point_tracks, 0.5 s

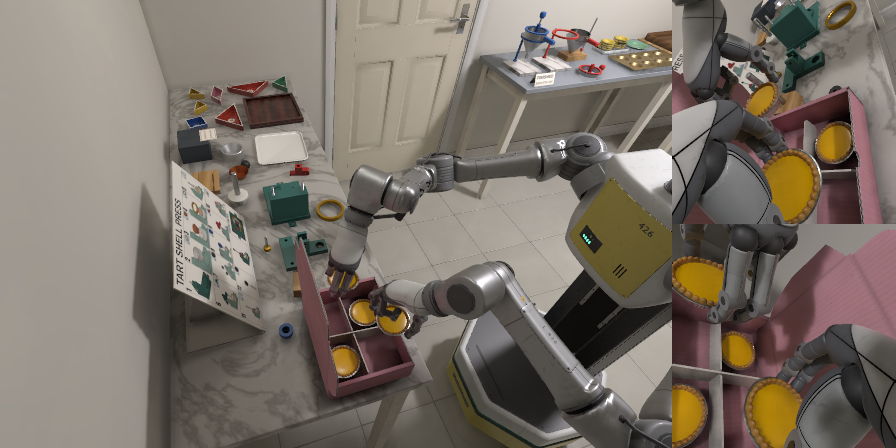R 16 127 874, -18 63 75, -32 69 -65, 67, tips 12 7 134, 26 89 135, 7 91 135, -11 44 66. L 127 208 803, -14 77 63, 74 51 -45, 62, tips 12 -12 134, 26 -90 135, 7 -90 135, -11 -45 66. Base. Camera 1680, 3 -69 -73
0: (353.1, 247.3, 0.783)
1: (347.3, 263.1, 0.902)
2: (336.1, 291.9, 0.845)
3: (0.012, 0.007, 0.134)
4: (0.026, 0.089, 0.135)
5: (0.007, 0.091, 0.135)
6: (-0.011, 0.044, 0.066)
10: (408.7, 282.3, 0.728)
11: (409.5, 331.3, 0.784)
12: (378.8, 307.8, 0.821)
13: (0.012, -0.012, 0.134)
14: (0.026, -0.090, 0.135)
15: (0.007, -0.090, 0.135)
16: (-0.011, -0.045, 0.066)
base: (0.000, 0.000, 0.000)

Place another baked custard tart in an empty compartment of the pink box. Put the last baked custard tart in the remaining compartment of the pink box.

0: (348.2, 274.4, 0.805)
1: (341.9, 289.2, 0.917)
2: (332.9, 312.8, 0.872)
3: (0.009, 0.012, 0.134)
4: (0.026, 0.087, 0.135)
5: (0.007, 0.088, 0.135)
6: (-0.011, 0.044, 0.067)
10: (406.0, 298.4, 0.767)
11: (403.6, 341.4, 0.828)
12: (380.7, 323.3, 0.856)
13: (0.010, -0.017, 0.134)
14: (0.026, -0.086, 0.135)
15: (0.007, -0.088, 0.135)
16: (-0.011, -0.044, 0.066)
